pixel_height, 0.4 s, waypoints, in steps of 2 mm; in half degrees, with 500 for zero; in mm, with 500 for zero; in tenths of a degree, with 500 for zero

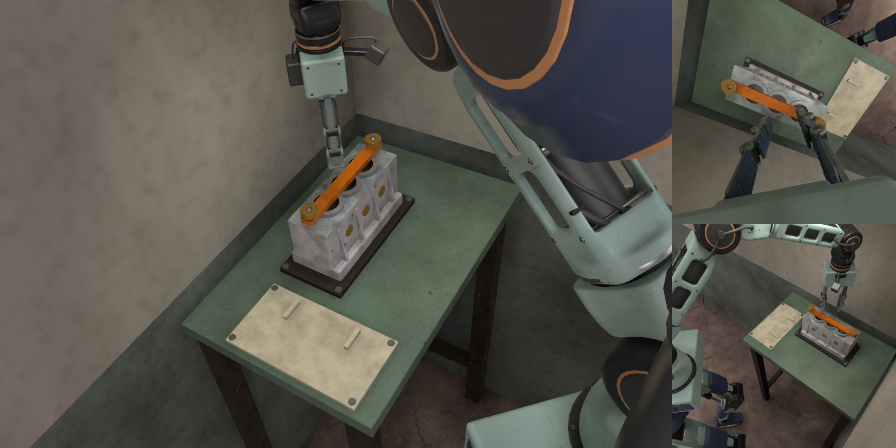R -66 617 788, 0 100 0, 11 0 -99, 44. Base. Camera 1643, -7 71 70, 99 10 0

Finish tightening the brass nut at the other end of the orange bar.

R361126503500441500500 B500500500
